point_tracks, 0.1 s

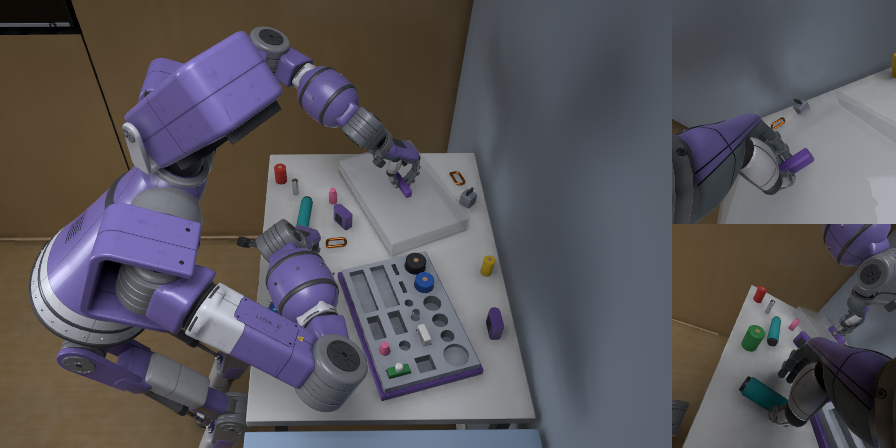R -80 87 1374, 1 66 75, 36 -70 61, 43, tips 15 18 124, 24 76 125, 6 76 126, -10 40 66. L 162 -104 1524, 1 66 75, -92 31 -26, 12, tips 15 -33 124, 23 -60 125, 7 -60 125, -10 -42 56. Base. Camera 1141, 0 -66 -75
0: (295.9, 226.5, 1.284)
1: (293.0, 272.6, 1.355)
2: (304.4, 251.6, 1.394)
3: (0.015, 0.018, 0.124)
4: (0.024, 0.076, 0.125)
5: (0.006, 0.076, 0.126)
6: (-0.010, 0.040, 0.066)
10: (404.5, 143.6, 1.434)
11: (395.2, 182.5, 1.520)
12: (406.6, 178.8, 1.528)
13: (0.015, -0.033, 0.124)
14: (0.023, -0.060, 0.125)
15: (0.007, -0.060, 0.125)
16: (-0.010, -0.042, 0.056)
base: (0.000, 0.000, 0.000)

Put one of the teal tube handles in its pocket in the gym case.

0: (295.7, 226.4, 1.284)
1: (292.8, 272.5, 1.355)
2: (304.2, 251.5, 1.394)
5: (0.006, 0.076, 0.125)
10: (404.3, 144.9, 1.437)
11: (397.1, 182.9, 1.524)
12: (404.3, 180.6, 1.530)
13: (0.016, -0.038, 0.123)
14: (0.023, -0.057, 0.125)
15: (0.006, -0.057, 0.124)
16: (-0.010, -0.043, 0.056)
